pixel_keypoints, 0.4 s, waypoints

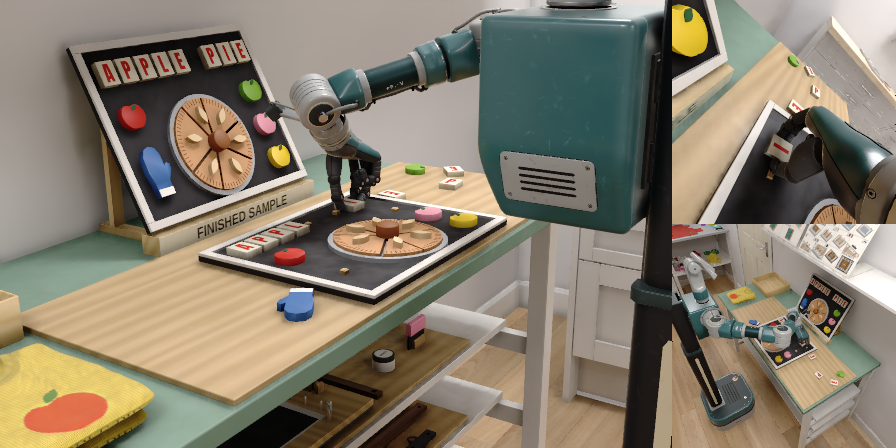R 23 -42 1586, 4 95 32, 59 -28 76, 34, tips 16 22 124, 24 71 125, 7 71 125, -10 40 66, -21 39 60. Base. Camera 480, -2 -95 -30

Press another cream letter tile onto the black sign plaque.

R510363500506466504518459496t501515497i499492499m499493498r500500498l500500498 B500500500
